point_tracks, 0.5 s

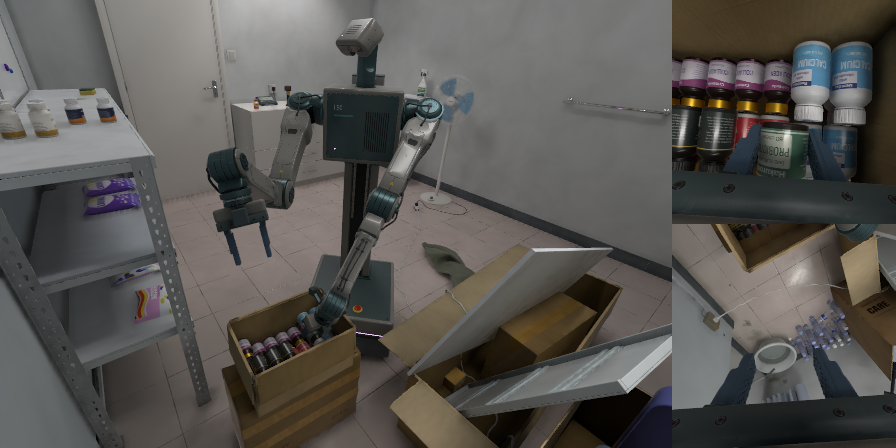R -190 73 734, 22 96 16, 96 -25 15, 60. L -86 377 1120, -37 63 68, 83 -11 55, 46. Camera 1354, 3 -88 -47
0: (237.9, 203.9, 0.715)
1: (234.6, 259.2, 0.728)
2: (269.3, 250.1, 0.740)
10: (322.2, 315.8, 1.038)
11: (318.6, 327.7, 1.138)
12: (302.3, 333.4, 1.102)

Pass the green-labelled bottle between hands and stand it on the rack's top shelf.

0: (238.0, 203.8, 0.715)
1: (234.7, 259.1, 0.728)
2: (269.4, 250.0, 0.740)
10: (316.1, 311.5, 0.985)
11: (308.5, 326.1, 1.078)
12: (293.1, 326.5, 1.051)
